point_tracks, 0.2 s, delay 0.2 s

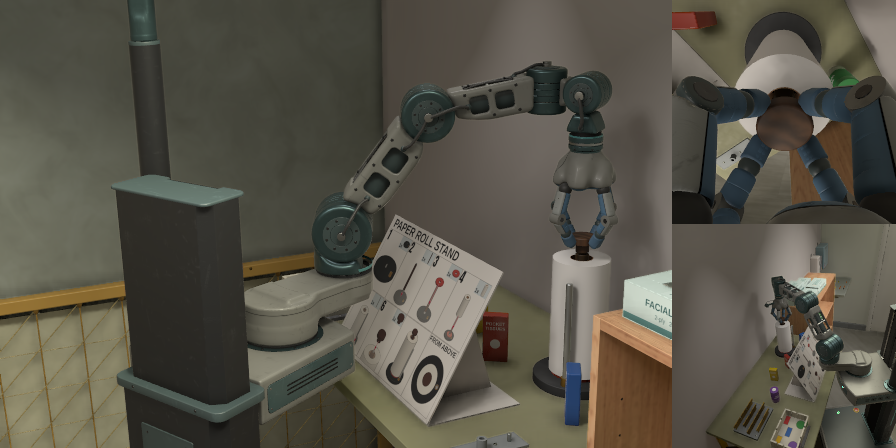R 448 21 1736, 4 96 28, 51 22 -83, 39, tips 0 -29 156, 30 0 157, 0 30 157, -29 0 157. Base. Camera 808, -3 -96 -28
0: (583.8, 170.3, 1.703)
1: (569.8, 231.1, 1.761)
2: (593.6, 238.6, 1.711)
3: (0.000, -0.029, 0.156)
4: (0.030, 0.000, 0.157)
5: (0.000, 0.030, 0.157)
6: (-0.029, 0.000, 0.157)
base: (0.000, 0.000, 0.000)

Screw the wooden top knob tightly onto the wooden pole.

0: (584.7, 171.5, 1.704)
1: (583.6, 232.2, 1.758)
2: (580.2, 239.3, 1.718)
3: (0.000, -0.002, 0.142)
4: (-0.011, 0.000, 0.130)
5: (0.000, -0.013, 0.129)
6: (0.012, 0.000, 0.129)
